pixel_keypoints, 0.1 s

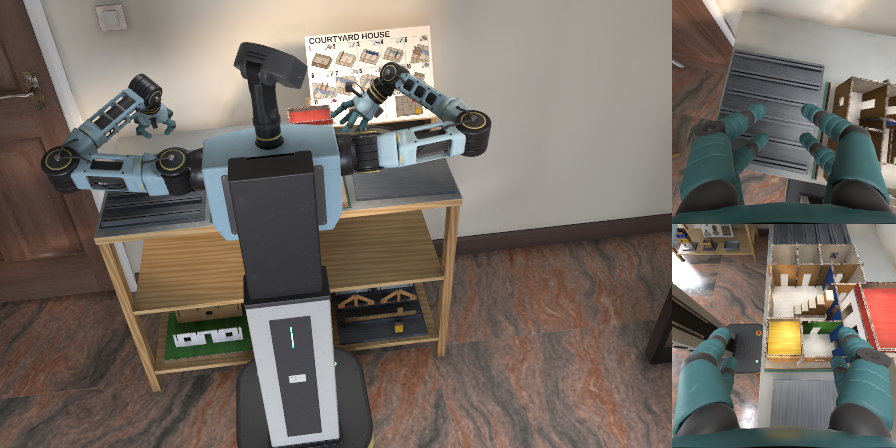R 17 -279 1947, -68 61 41, -12 -64 76, 112, tips 19 -64 131, 19 64 131, -19 63 131, -19 -63 131. L -534 -286 1975, -12 32 94, 96 -22 19, 35, tips 19 26 131, 19 -26 131, -19 -26 131, -19 26 131. Base. Camera 1307, -4 -76 -65

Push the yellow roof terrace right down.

done
